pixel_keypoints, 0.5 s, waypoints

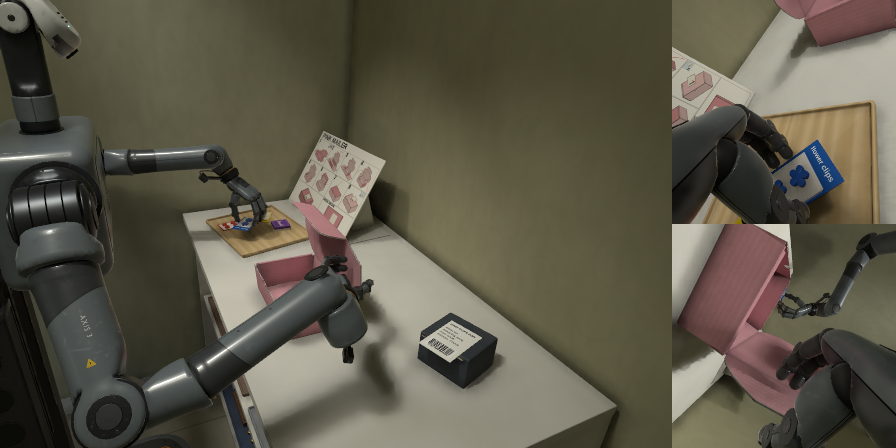R 39 117 979, 59 -18 79, -80 -25 54, 50, tips 17 13 124, 27 80 125, 6 80 124, -16 80 121. L -286 -15 1479, -3 91 42, -96 -14 22, 46, tips 17 -13 124, 26 -75 125, 6 -76 124, -15 -75 121. Base. Camera 681, 3 -91 -42

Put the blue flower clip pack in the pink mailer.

R482605500530587502505573499t500500500i500500500m500500500r500500500 L424446380416506376434505391t501483498i499509499m500505499r500502500 B500500500
